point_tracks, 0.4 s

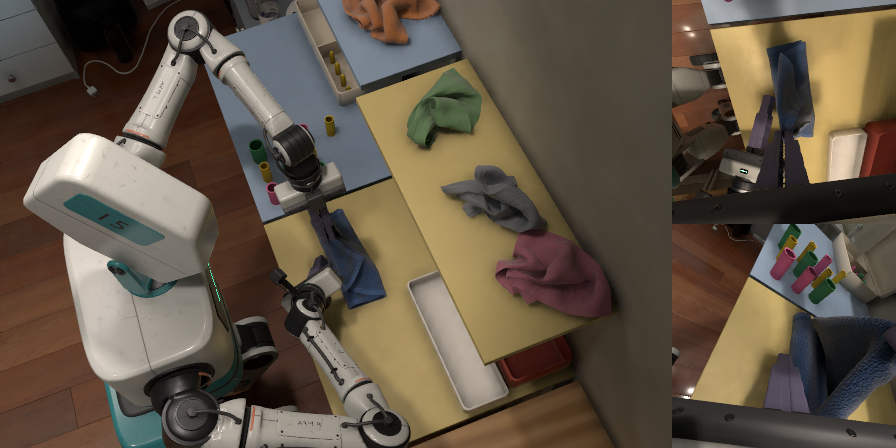R -34 87 1650, 11 -38 92, 77 -55 -32, 0. L -19 22 1526, 22 64 73, 92 -40 7, 4. Base. Camera 1515, -9 -47 -88
0: (312.5, 285.6, 1.539)
1: (316.6, 263.8, 1.653)
2: (323.4, 259.1, 1.647)
10: (311.7, 195.3, 1.438)
11: (330.9, 231.5, 1.527)
12: (320.5, 236.0, 1.525)
base: (0.000, 0.000, 0.000)

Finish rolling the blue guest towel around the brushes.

0: (312.6, 285.6, 1.539)
1: (316.6, 263.8, 1.653)
2: (323.4, 259.1, 1.646)
10: (308.8, 199.4, 1.442)
11: (324.9, 236.0, 1.532)
12: (316.1, 239.7, 1.530)
